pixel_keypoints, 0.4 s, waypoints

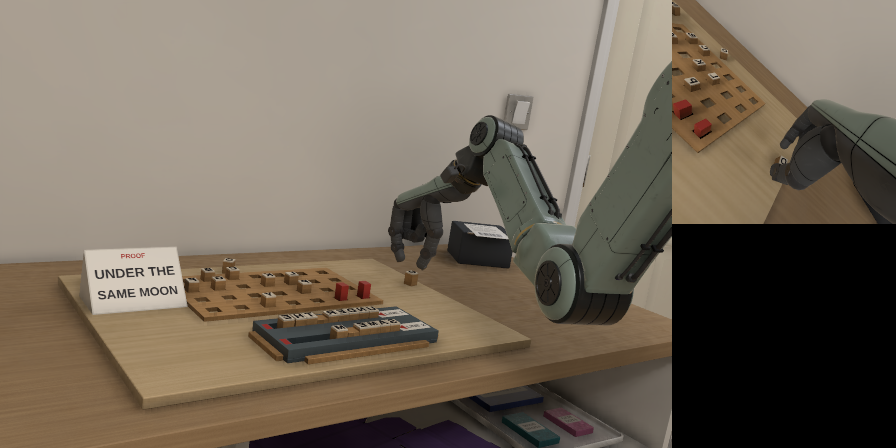R 137 58 1297, -12 97 21, -68 -24 69, 16, tips 19 31 148, 20 81 150, 8 52 89, -13 48 80. Camera 398, 12 -97 -22

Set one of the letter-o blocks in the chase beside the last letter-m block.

R586455517583552519571545516t500500500i500500500m500500499r500500500
